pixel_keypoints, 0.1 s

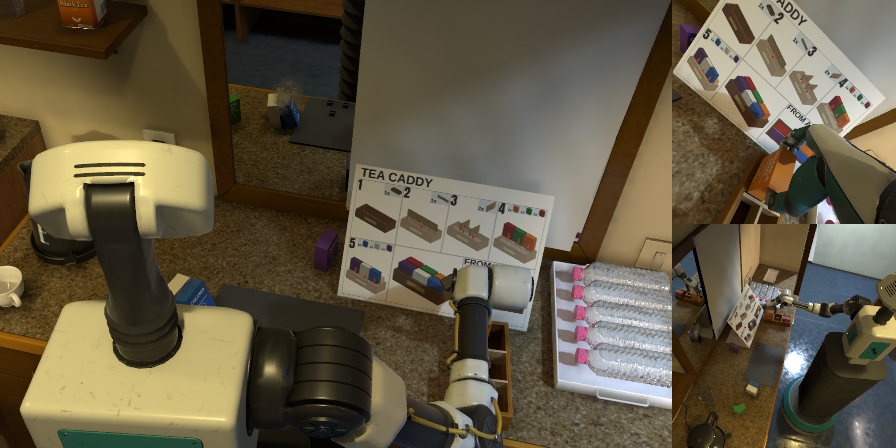R 293 177 1450, -2 73 68, 13 -68 73, 59, tips 15 10 124, 23 84 125, 6 84 125, -10 43 56, -22 42 51. Base. Camera 1230, 3 -73 -68

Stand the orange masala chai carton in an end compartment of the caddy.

R653576507644655510643619503t501516498i500492500m500492499r500500500l501499501 B500500500
